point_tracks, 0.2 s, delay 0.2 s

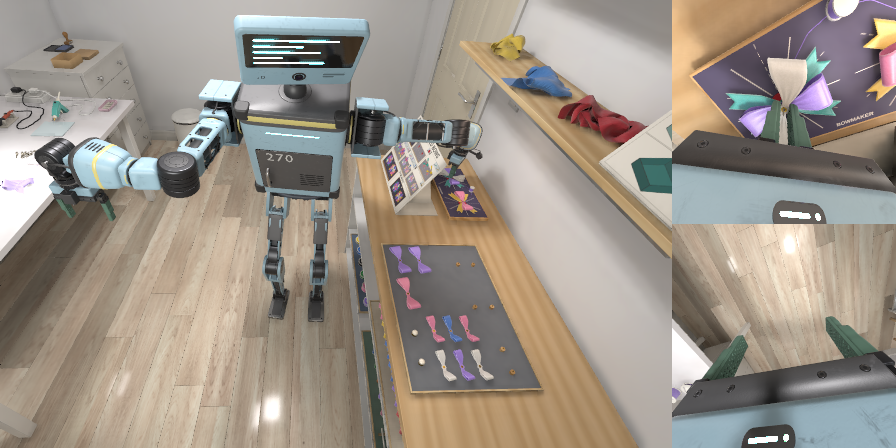R -739 -29 1020, -8 72 69, 100 9 3, 110. L 566 -242 1652, -8 72 69, -57 54 -62, 11. Base. Camera 969, 8 -72 -69
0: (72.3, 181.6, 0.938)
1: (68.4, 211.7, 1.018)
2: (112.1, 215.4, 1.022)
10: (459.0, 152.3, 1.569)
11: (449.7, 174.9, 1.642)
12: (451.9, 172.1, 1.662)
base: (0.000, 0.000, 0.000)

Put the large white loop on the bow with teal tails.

10: (459.1, 152.3, 1.569)
11: (449.2, 175.6, 1.638)
12: (452.5, 171.4, 1.666)
